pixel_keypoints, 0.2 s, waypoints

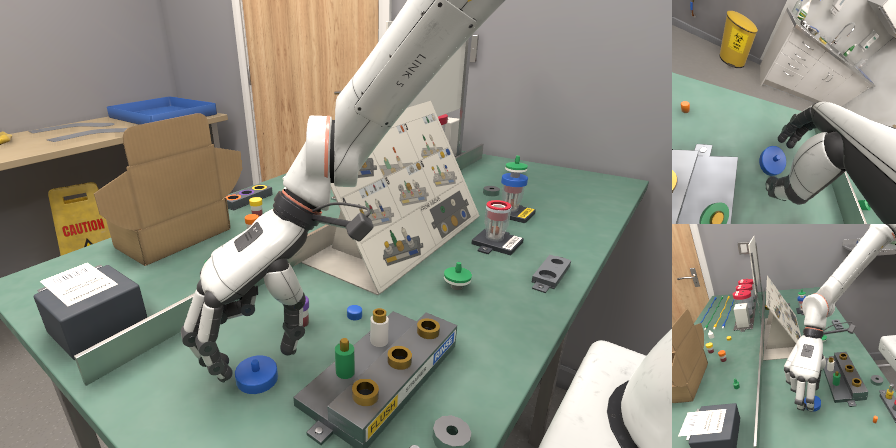R -110 175 604, 4 91 42, -93 19 -32, 69, tips 21 21 177, 34 111 178, 9 112 178, -14 57 94, -30 56 84. Base. Camera 452, -3 -91 -42

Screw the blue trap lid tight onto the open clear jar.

R408594510448691508388717511t500500500i500501500m500500500r500499500l500500500 B500500500
